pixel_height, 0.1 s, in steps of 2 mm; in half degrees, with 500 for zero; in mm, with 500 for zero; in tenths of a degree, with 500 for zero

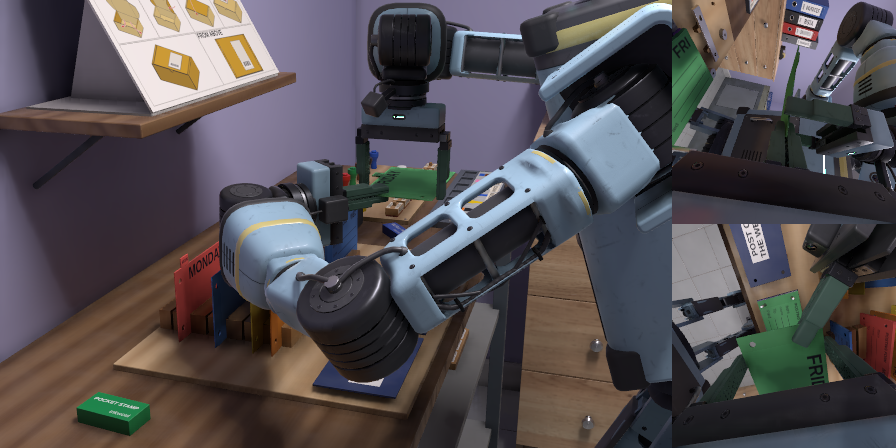R 95 302 1103, 0 100 0, -94 0 33, 104. L 60 308 1091, 86 0 51, 0 -100 -1, 1. Base. Camera 1357, 0 31 95, 100 0 0

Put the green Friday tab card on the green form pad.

R401186528500500500491 L378192525500500500521
